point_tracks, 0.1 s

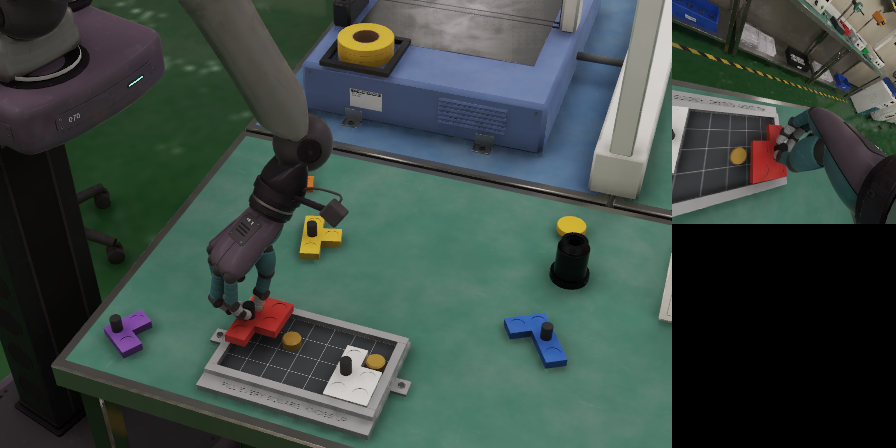R -114 109 1315, 4 77 64, -80 41 -44, 7, tips 15 36 125, 22 59 123, 3 58 121, -10 40 66, -21 39 60. Base. Camera 980, -2 -77 -63
0: (240.2, 236.9, 1.238)
1: (258.1, 300.3, 1.321)
2: (241.2, 309.5, 1.309)
3: (0.015, 0.036, 0.125)
4: (0.022, 0.059, 0.123)
5: (0.003, 0.058, 0.121)
6: (-0.010, 0.040, 0.066)
7: (-0.021, 0.039, 0.060)
base: (0.000, 0.000, 0.000)

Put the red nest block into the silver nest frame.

0: (239.1, 239.3, 1.237)
1: (255.8, 302.0, 1.320)
2: (243.5, 309.1, 1.312)
3: (0.014, 0.051, 0.121)
4: (0.021, 0.052, 0.121)
5: (0.004, 0.052, 0.118)
